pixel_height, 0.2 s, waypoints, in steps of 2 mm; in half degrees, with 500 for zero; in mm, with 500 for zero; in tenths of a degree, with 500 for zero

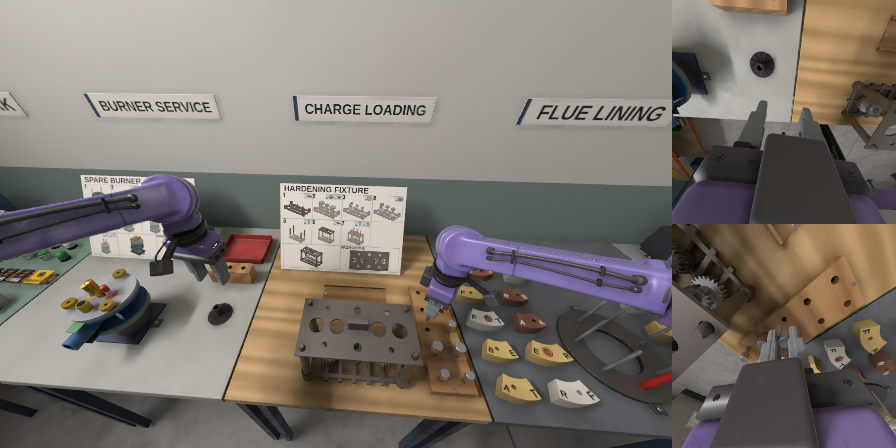R 239 512 302, 0 100 -1, 55 0 83, 16. L -284 416 325, 0 100 0, 98 0 -19, 47. Base. Camera 1483, 0 63 78, 100 0 0

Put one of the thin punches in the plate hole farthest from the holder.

R401279518501499501484 L211275533499500500500 B500500501
